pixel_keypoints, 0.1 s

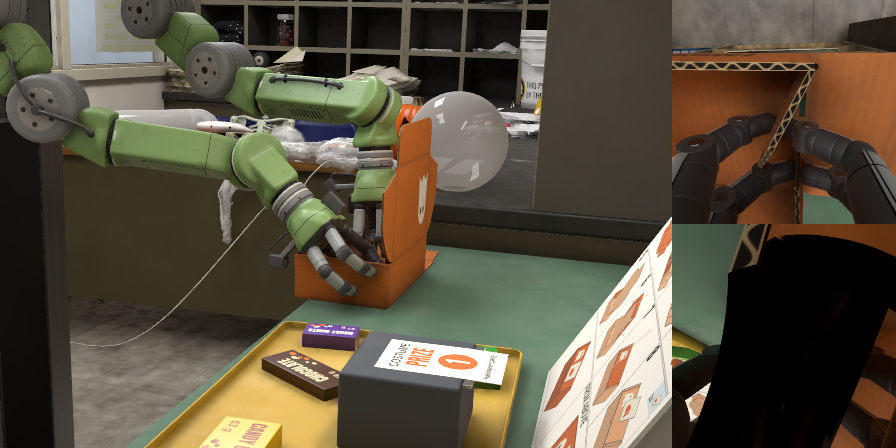R 49 85 1177, 67 70 -23, 33 0 94, 39, tips 19 -22 131, 18 34 132, -18 17 131, -18 -17 131. L 71 58 1374, 5 100 7, 37 -8 93, 0, tips 18 1 143, 18 -13 145, -18 5 137, -18 19 132. Base. Camera 369, 3 -98 -22

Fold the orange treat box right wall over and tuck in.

R478500500528592501539588498t500502500i500499501m500499500r500505500 L537453501543559502539562502t501485491i500514496m500507495r500494498 B500500500
